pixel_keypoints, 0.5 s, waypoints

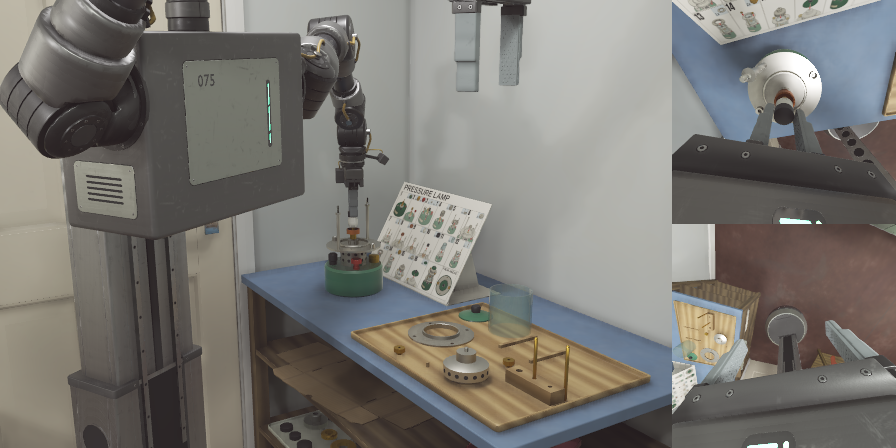R 159 -153 770, 2 97 23, -53 21 -82, 110. L 46 -36 1967, 2 97 25, 6 24 -97, 28. Base. Camera 639, -2 -97 -23

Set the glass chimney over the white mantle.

R654117499 L515405498517475496515468500 B500500500
